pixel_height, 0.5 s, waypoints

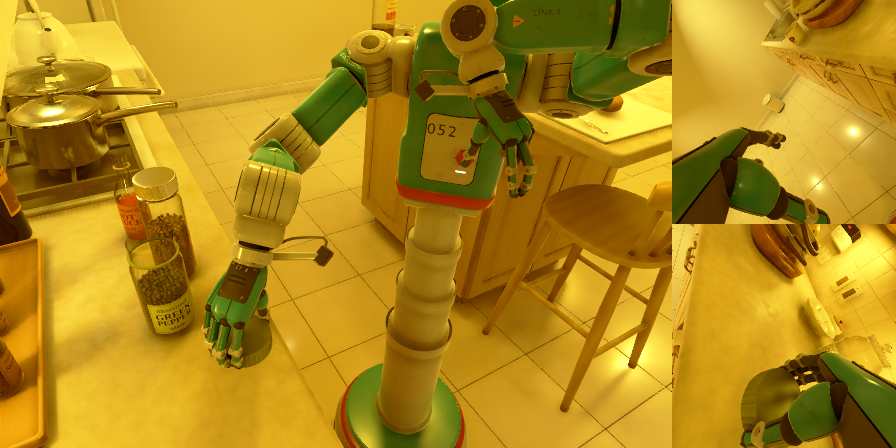R -88 390 318, 0 100 0, -39 0 -92, 53, tips 10 -4 82, 15 57 83, 3 60 83, -8 58 80, -19 52 72. L 185 255 453, 0 100 0, -55 0 84, 63, tips 10 8 81, 16 -69 82, 4 -70 83, -7 -26 44, -14 -25 40. Camera 463, 1 59 81, 100 -2 0

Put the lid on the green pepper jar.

R170236169500513500486t498513502i499493500m500496500r500498500l500499500 L490174209t500500500i500500500m500501500r500500501l501500500
